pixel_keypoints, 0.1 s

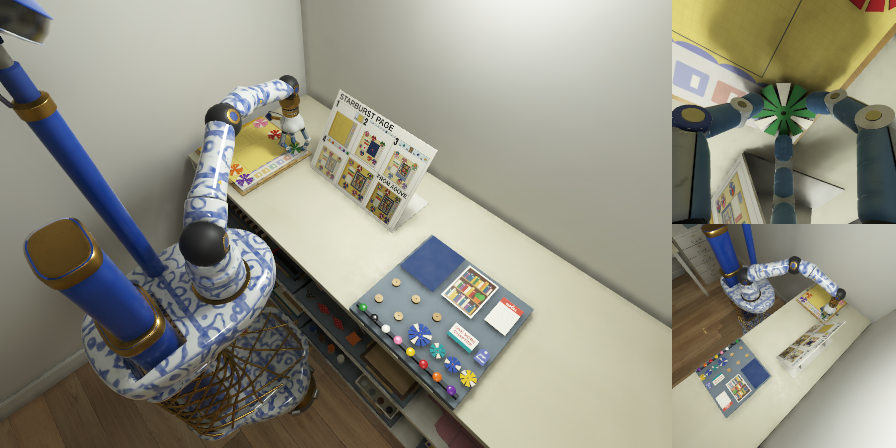R -158 -301 1433, 1 61 79, 73 -54 41, 44, tips 0 -29 146, 27 15 146, -27 15 146. Base. Camera 983, 0 -62 -79

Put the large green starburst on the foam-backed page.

R455346503454388505463380501t500504499i494497498m506497498
